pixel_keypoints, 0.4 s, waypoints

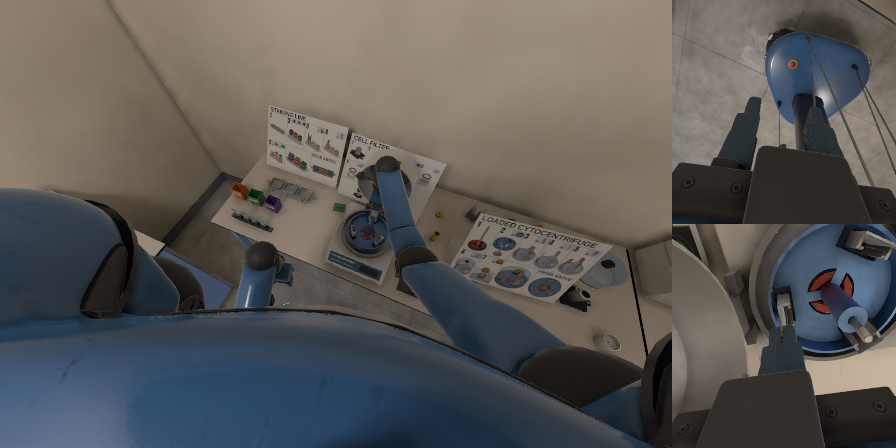R 161 -68 897, 1 48 88, -39 81 -44, 0. L -176 184 733, 0 47 88, 99 13 -7, 44. Base. Camera 954, 0 -47 -88

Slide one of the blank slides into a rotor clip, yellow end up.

R543448512539473508538476513 L437566500 B500500500
